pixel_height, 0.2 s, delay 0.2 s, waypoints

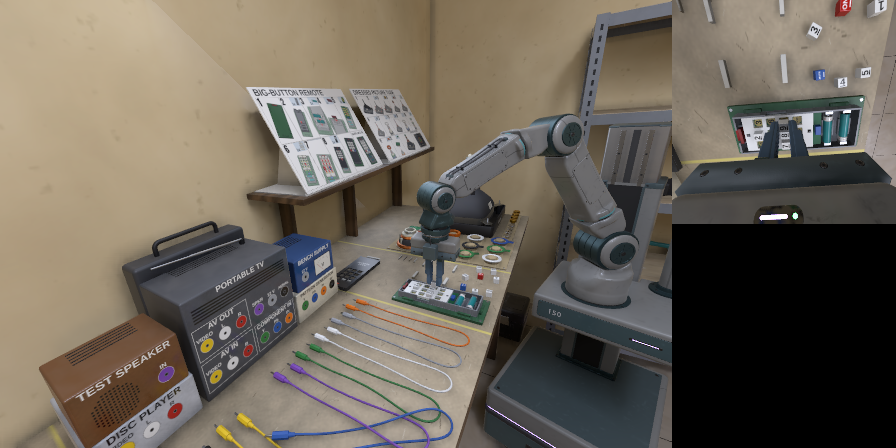R 220 428 707, 0 100 0, 82 0 -57, 13. Base. Camera 479, -3 33 94, 100 9 0

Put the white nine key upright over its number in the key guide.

R433282041500500500498 B500500500
